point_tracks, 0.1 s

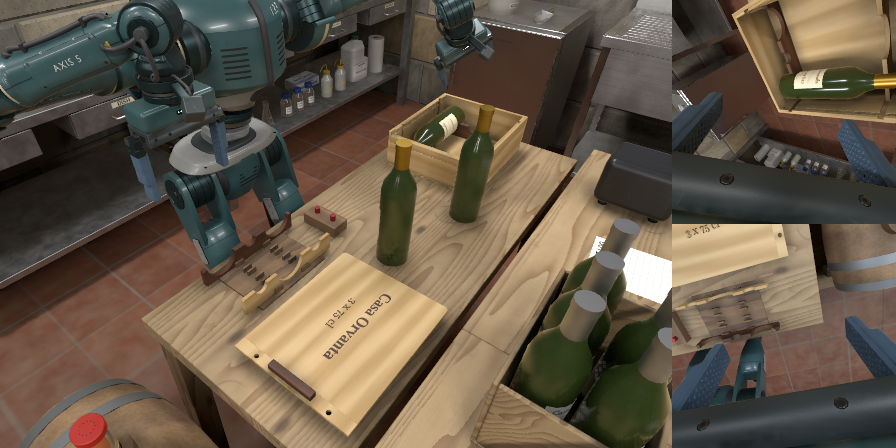R -216 -74 669, 1 78 63, -64 49 -59, 110. L 326 -396 1148, 35 26 90, -85 49 19, 110. Base. Camera 1537, 0 -77 -63
0: (168.4, 94.7, 0.594)
1: (222.7, 154.9, 0.708)
2: (148.7, 192.4, 0.631)
10: (459.4, 35.7, 1.040)
11: (441.5, 79.8, 1.160)
12: (488.2, 51.4, 1.135)
base: (0.000, 0.000, 0.000)

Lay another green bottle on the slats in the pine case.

0: (168.3, 94.8, 0.594)
1: (222.6, 155.0, 0.708)
2: (148.6, 192.5, 0.631)
10: (451.4, 42.3, 1.019)
11: (443.9, 90.8, 1.132)
12: (483.6, 51.3, 1.109)
